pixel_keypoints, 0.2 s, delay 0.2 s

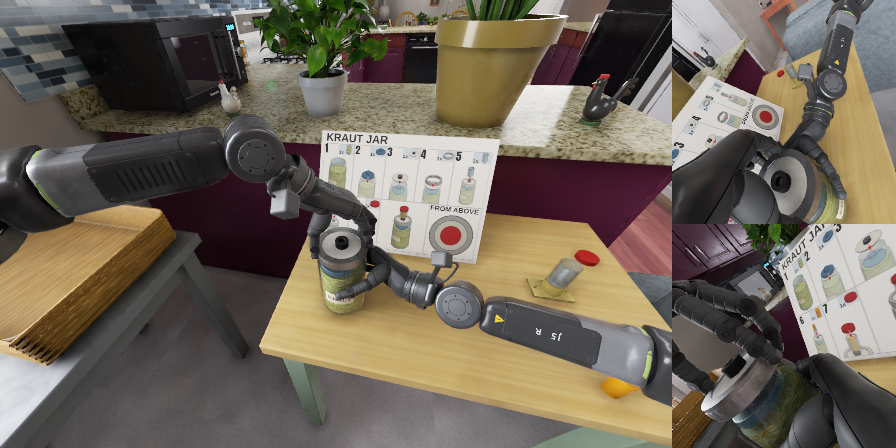R 6 95 513, -97 22 10, -7 -65 75, 88, tips 12 -6 123, 19 100 126, 3 95 125, -13 97 122, -28 95 107. L 8 40 456, 4 77 63, -95 23 -22, 84, tips 13 -1 125, 22 -100 126, 5 -100 125, -12 -96 122, -27 -96 107. Base. Camera 511, -3 -76 -65

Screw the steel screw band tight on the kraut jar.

R560552500503598498498544480t500537500i500479503m503483498r501493500l501497501 L506442505480538500526523499t495458494i499523503m503519499r499506501l500500500 B500500500
